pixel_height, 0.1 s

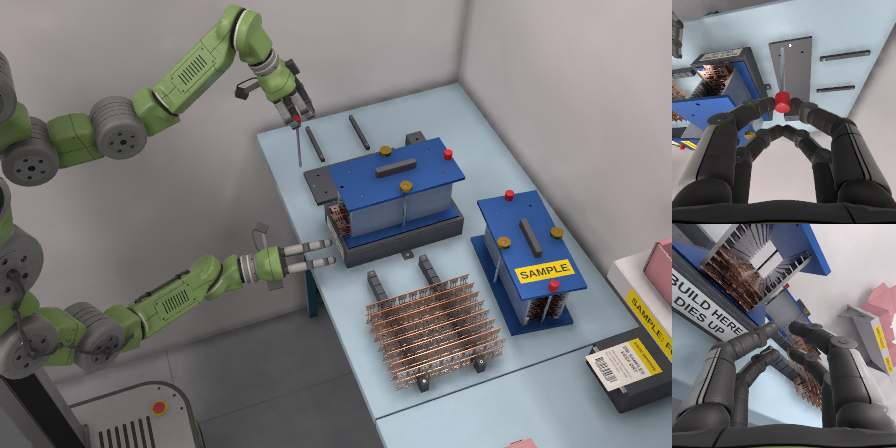R -54 1195 949, 98 -6 19, 7 -79 -61, 11, tips 19 -13 146, 18 13 146, -18 14 146, -18 -13 146. L -101 1028 1195, 41 91 7, -17 0 99, 12, tips 18 12 146, 18 -16 146, -18 -6 146, -18 4 146. Base. Camera 1278, -2 76 65, 100 3 0

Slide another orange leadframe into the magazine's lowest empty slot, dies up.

R331269077539507506501t500501500i500500499m500500500r500499500 L301113251500500500488t500487494i498519492m500518491r500481489 B500500500
